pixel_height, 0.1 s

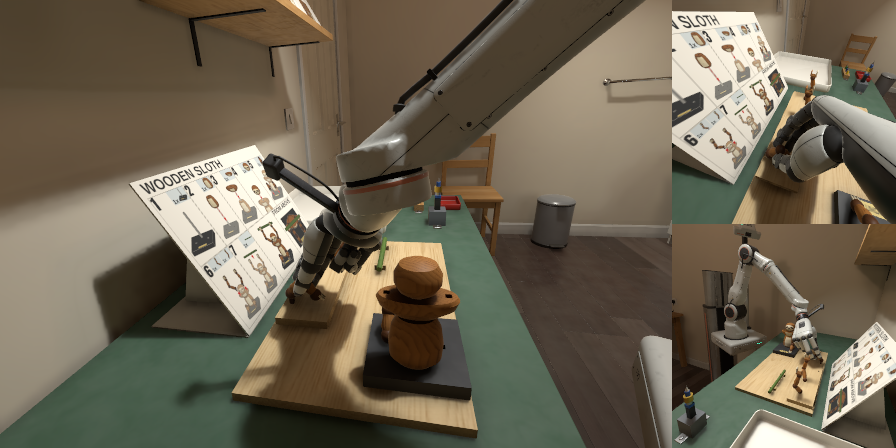R -72 285 488, -49 87 10, 20 -1 98, 10, tips 21 50 176, 34 80 178, 7 82 178, -14 59 80, -31 59 72. Camera 360, -2 35 94, 100 6 0

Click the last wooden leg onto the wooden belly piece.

R303278078500500500490t505538483i495480492m500480490r499501500l500501499
